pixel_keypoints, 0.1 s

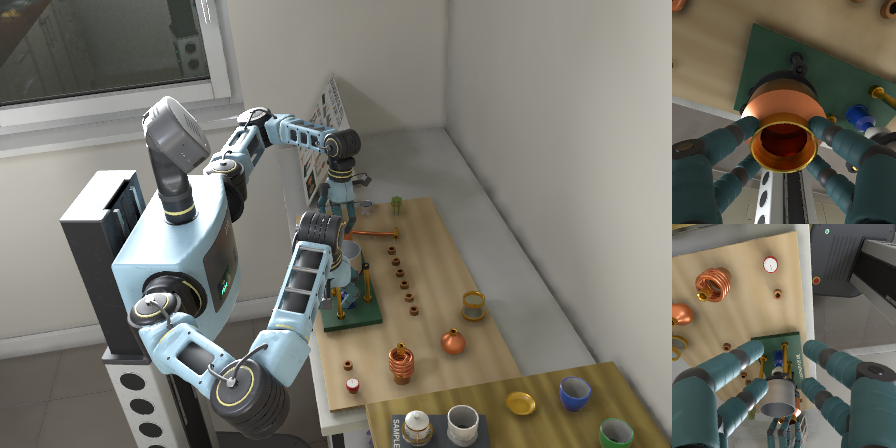R -7 141 1287, 8 57 82, -100 6 6, 31, tips 19 -24 131, 19 23 131, -19 23 131, -19 -22 131. L -2 3 1650, -8 87 49, 48 46 -74, 38, tips 19 27 130, 19 -28 131, -19 -27 131, -19 27 130. Base. Camera 1110, -8 -82 -57

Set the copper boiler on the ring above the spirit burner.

R490558500509604500481606500i500500500m500500500r500501500 L502439500503508504494495497t499486497i501523493m501521494r501480494 B500500500
